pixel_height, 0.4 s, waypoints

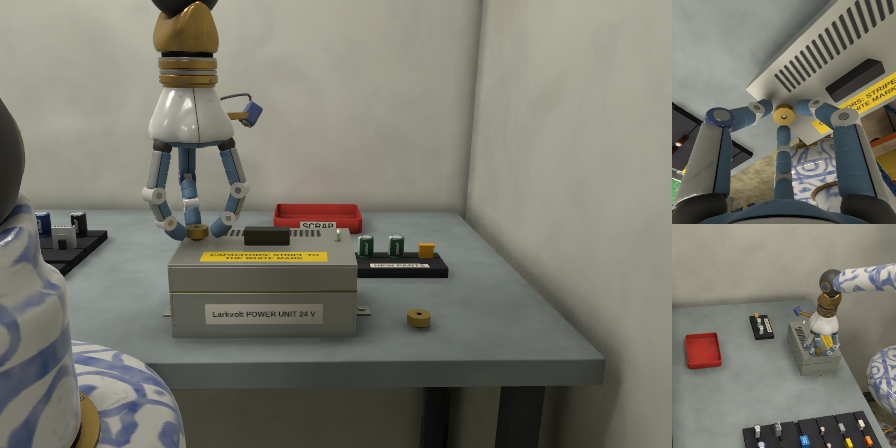R -153 172 623, 1 100 0, 38 0 -92, 31, tips 0 -23 147, 20 12 147, -21 11 146. Base. Camera 274, 0 26 96, 100 -2 0

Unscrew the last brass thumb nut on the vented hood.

R196224100500558500501t500500500i500500500m499501501 B500500500
